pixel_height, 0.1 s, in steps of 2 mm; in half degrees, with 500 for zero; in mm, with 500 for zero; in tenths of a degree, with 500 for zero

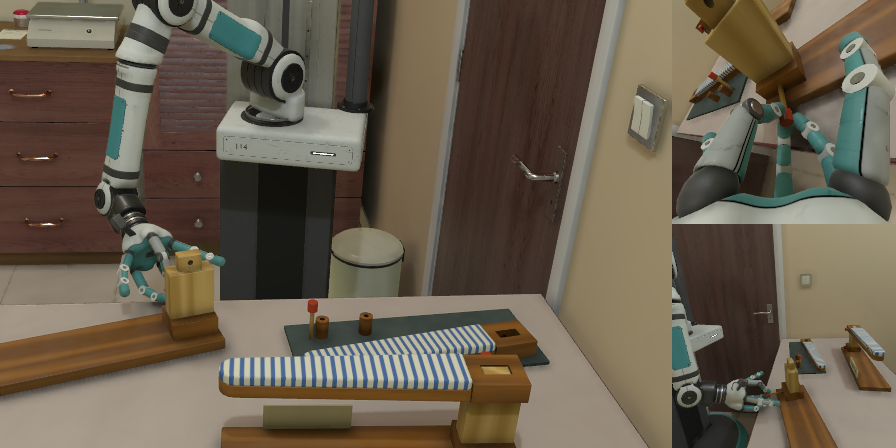R -258 785 1302, 55 34 -76, -18 94 29, 14, tips 0 -11 146, 89 -29 145, 10 15 148, -9 13 148, -100 -32 140. Base. Camera 1629, 3 44 90, 100 -6 0

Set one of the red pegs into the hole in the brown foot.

R169290421501498501486t499509496i500500500m494490493r508487491l500500500 B500500500
